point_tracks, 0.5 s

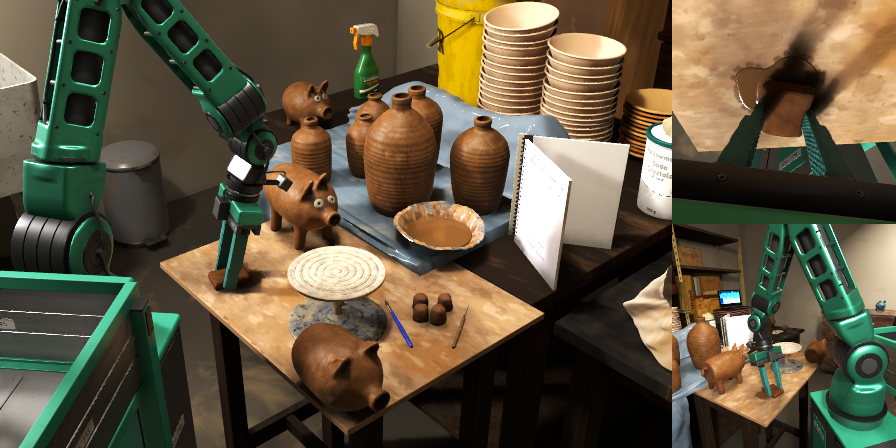R -212 98 1484, -23 89 39, 40 45 -80, 48. Camera 830, -2 -87 -49
0: (236.4, 217.8, 1.438)
1: (220.4, 264.9, 1.511)
2: (230.3, 282.4, 1.457)

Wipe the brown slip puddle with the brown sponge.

0: (228.7, 205.8, 1.479)
1: (213.6, 252.3, 1.552)
2: (222.9, 268.8, 1.498)
